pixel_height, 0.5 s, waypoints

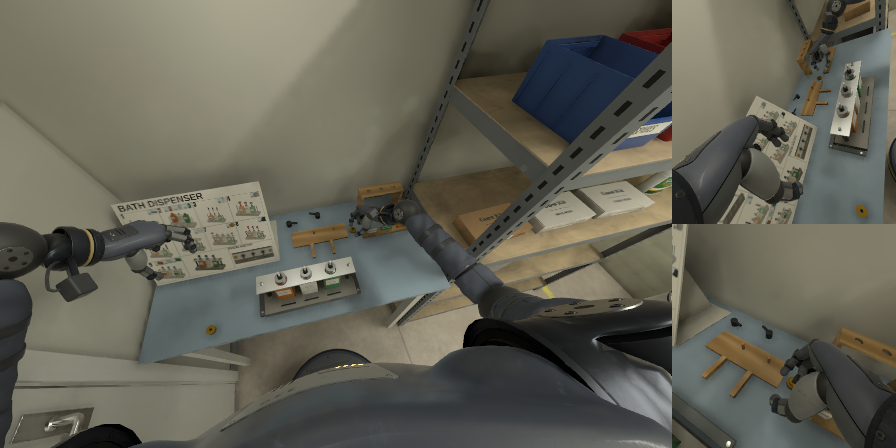R 66 669 449, -41 89 -18, -38 1 92, 18, tips 15 24 124, 16 70 125, 6 43 73, -10 40 65, -21 39 59. L -351 442 214, 0 100 0, -52 0 -85, 62, tips 15 -8 125, 24 -85 125, 6 -85 125, -10 -40 66, -21 -39 60. Base. Camera 763, 0 82 57, 100 0 0

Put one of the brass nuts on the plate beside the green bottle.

R353223045495529521506t500496501i499504501m500500502r500500500l500500501 L173259321500500500499t500500500i500499500m500500500r500500499l500500500 B500500500
